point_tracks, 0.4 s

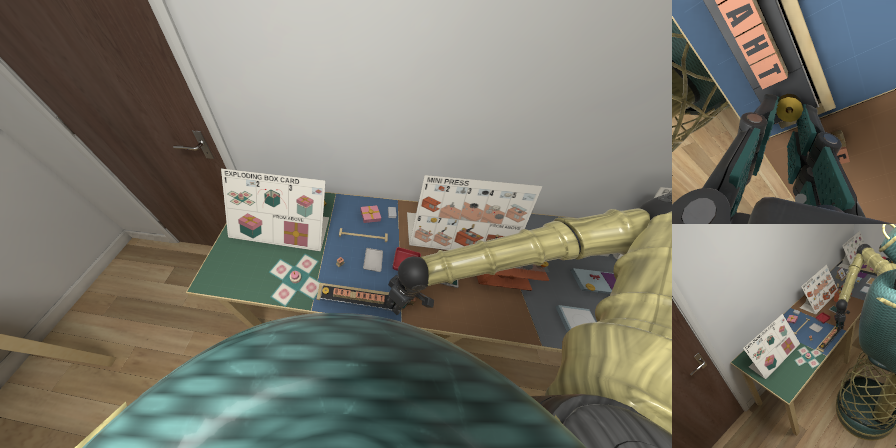R 208 274 769, 0 62 78, 77 -50 40, 22. Base. Camera 820, 0 -62 -78
0: (403.9, 289.0, 0.675)
1: (391.6, 306.7, 0.760)
2: (399.7, 298.9, 0.777)
base: (0.000, 0.000, 0.000)

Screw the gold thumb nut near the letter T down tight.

0: (403.6, 289.6, 0.674)
1: (390.9, 306.0, 0.762)
2: (399.2, 300.7, 0.773)
